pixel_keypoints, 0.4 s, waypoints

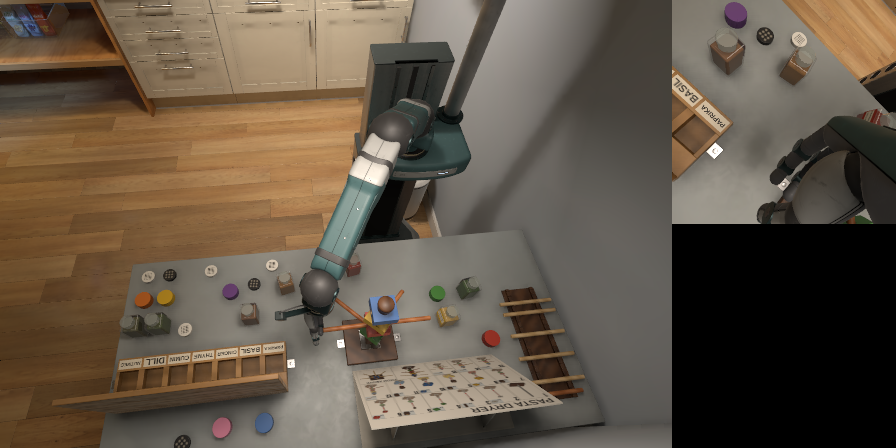R -51 277 898, 5 92 38, -12 -37 92, 17, tips 15 30 125, 21 65 126, 1 59 124. Base. Camera 1115, 3 -51 -86

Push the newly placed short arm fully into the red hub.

R470590477474662474473645483t500500500i500500500m502505502
